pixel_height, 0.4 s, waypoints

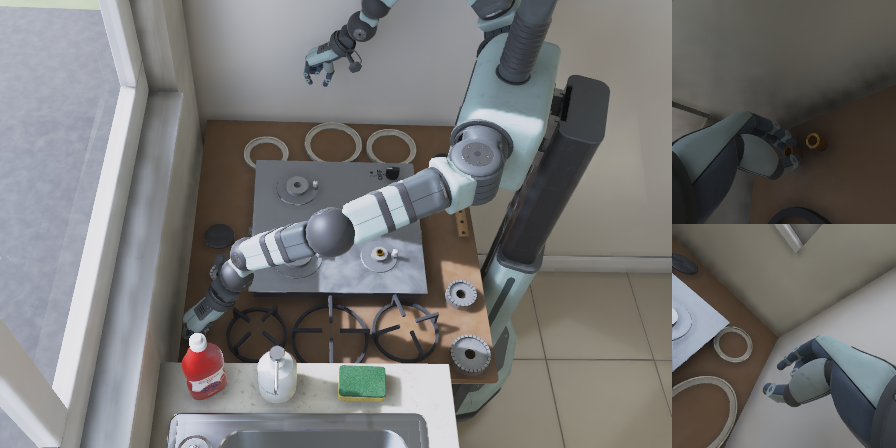R 29 1198 1290, 1 100 -1, -99 1 13, 13, tips 13 21 105, 13 58 105, 5 36 62, -8 34 55. L -218 1408 693, 1 100 -1, 85 0 53, 10, tips 13 -28 104, 20 -49 105, 5 -52 105, -8 -34 50. Base. Camera 1429, 5 81 58, 100 -6 0

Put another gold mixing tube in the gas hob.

R317080231500500500499t500500500i500500500m500500500r500500499 L199325040500501500490t501487495i498506497m500506497r500499497 B500500500
